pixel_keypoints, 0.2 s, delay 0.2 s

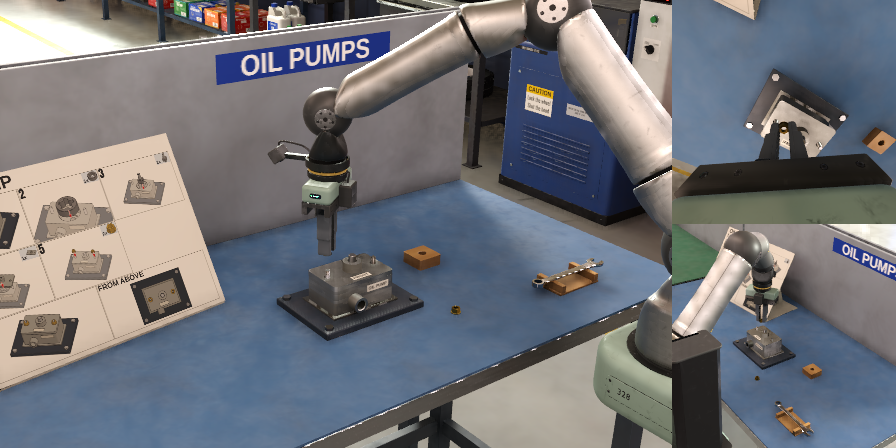R -15 35 1482, -1 92 40, 32 -37 87, 12. Base. Camera 734, 1 -92 -39

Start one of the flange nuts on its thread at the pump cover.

R492446494489553497492545490 B500500500
